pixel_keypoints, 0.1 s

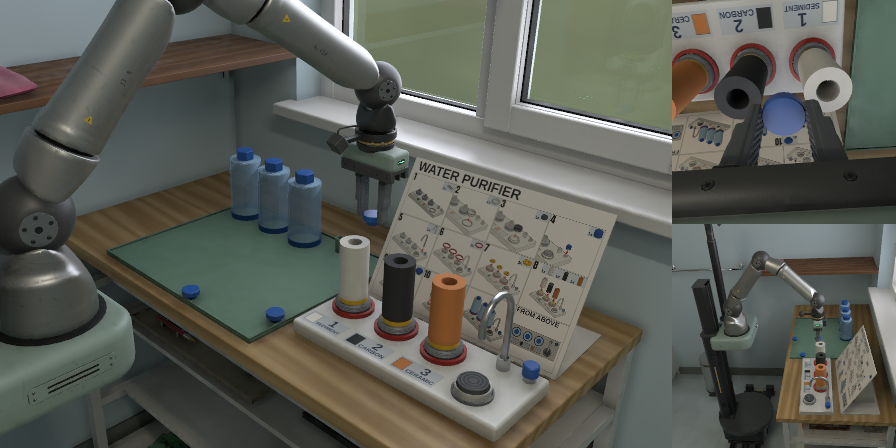R 64 -21 1272, -2 91 42, -73 -30 61, 34. Base. Camera 765, 2 -91 -42

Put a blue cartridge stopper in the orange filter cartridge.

R563397477571502479549490477 B500500500
